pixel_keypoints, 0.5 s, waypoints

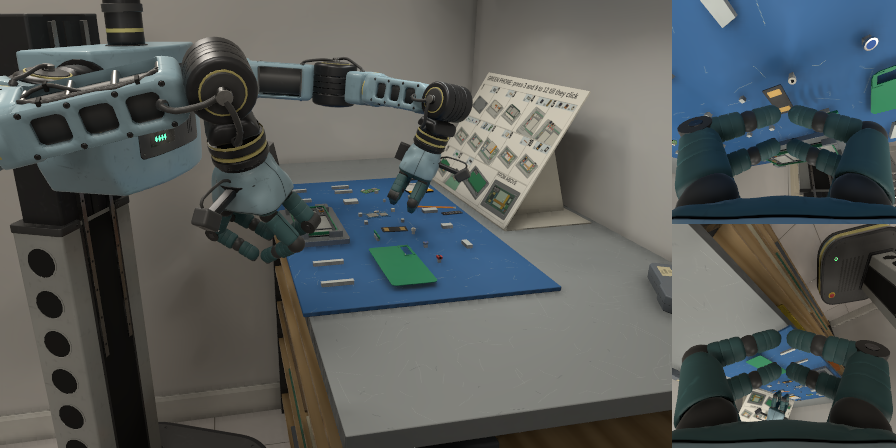R -77 36 688, 16 78 60, -91 -13 40, 4, tips 19 -10 109, 19 10 109, -19 9 109, -19 -10 109. L 124 -27 1119, -32 85 42, -32 32 -89, 5, tips 19 11 110, 19 -10 109, -19 -11 109, -19 10 109. Base. Camera 401, -1 -94 -33

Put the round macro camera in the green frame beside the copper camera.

R409417501445546499424541502i500501500m500500500r500500500 L588422503563509500567501504t500500500i500500500m500500500r500500500 B500500500
